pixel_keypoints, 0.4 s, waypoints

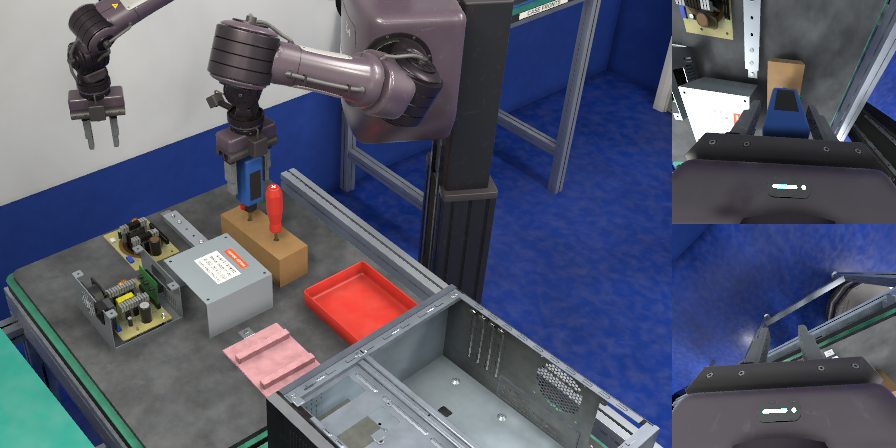R -501 -178 1971, -1 79 61, 98 -12 17, 41. L -171 -85 1781, -2 80 60, 74 -38 55, 66. Base. Camera 1183, 2 -79 -61

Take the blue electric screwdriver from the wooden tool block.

R260303500 L410355501421428495403441507 B500500500
